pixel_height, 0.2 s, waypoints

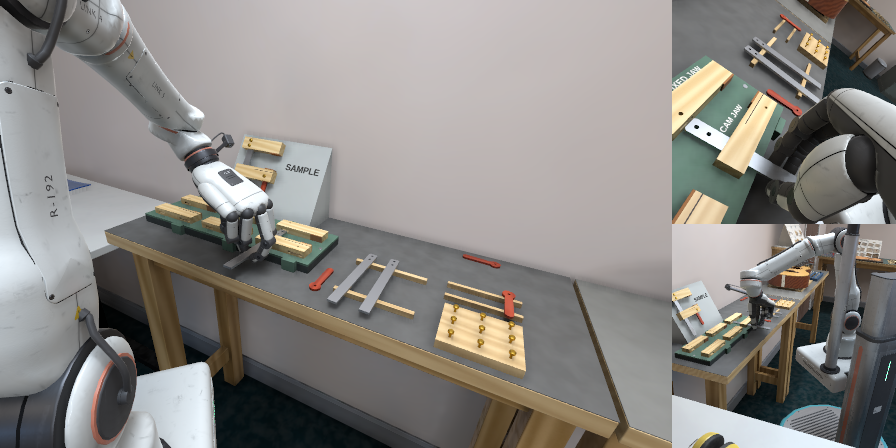R -164 355 612, 3 100 2, 89 -2 -45, 13, tips 21 50 176, 33 85 178, 9 85 177, -15 61 80, -31 59 72. Base. Camera 392, 3 42 91, 100 -6 0

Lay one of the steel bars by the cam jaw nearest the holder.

R248249037500500500487t504535485i497481493m499482492r500500499l501500500
